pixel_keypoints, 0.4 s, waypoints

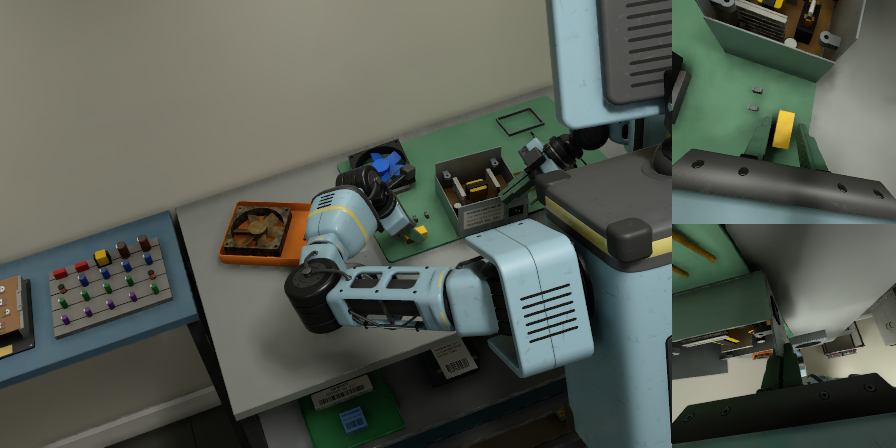R 351 -57 1595, -70 62 36, 24 68 -70, 2. L 166 15 1644, 58 43 69, 32 65 -68, 34. Base. Camera 1235, -13 -69 -71

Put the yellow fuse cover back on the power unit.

R714405503667458502669465505 L546472501579516506574502496 B500500500
